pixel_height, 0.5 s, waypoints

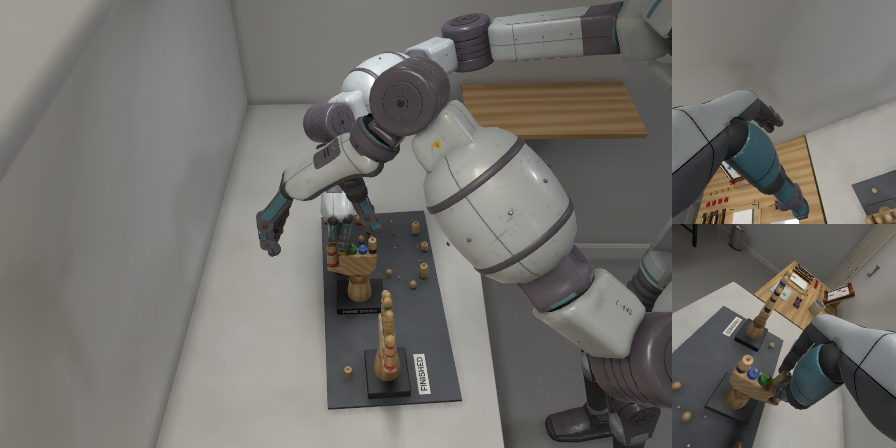R -39 997 987, -1 100 -1, -2 -1 -100, 4, tips 22 40 153, 24 74 155, 9 56 78. L -53 645 655, 0 100 0, 99 0 13, 119, tips 22 14 152, 30 -130 154, 6 -130 154. Base. Camera 1215, -4 69 72, 100 5 0

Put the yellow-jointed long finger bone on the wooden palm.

R341238217500500500507t500494500i500506500m500500500 L322230570 B500500500
